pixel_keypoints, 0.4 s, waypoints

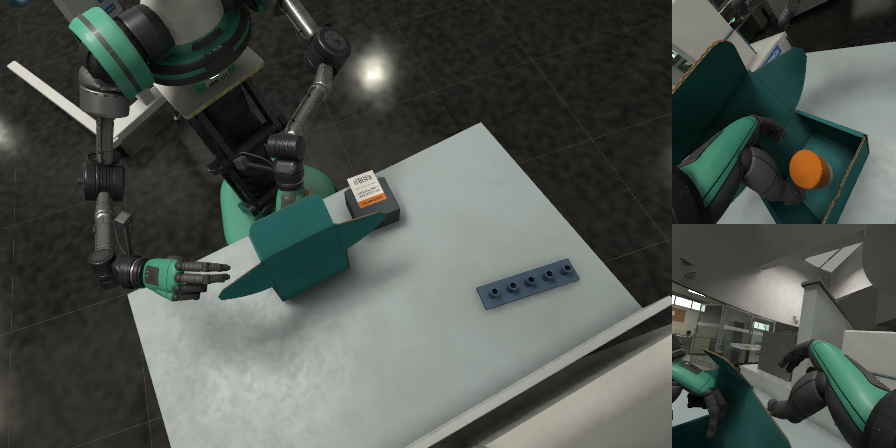R -231 90 855, 88 5 46, 46 6 -89, 51, tips 15 14 125, 24 79 125, 6 80 126, -10 40 66, -21 40 59. L -104 19 1029, 9 43 90, 4 -90 43, 82, tips 15 2 125, 24 -95 126, 6 -95 125, -10 -40 63, -22 -40 58. Base. Camera 1099, -9 -44 -89

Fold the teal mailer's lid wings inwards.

R318568496379563498387577511t500505500i500495500m500495500r500500500l500500500 L461463516466477511467524516t500491500i500509500m500510500r500500502l501501501 B500500500
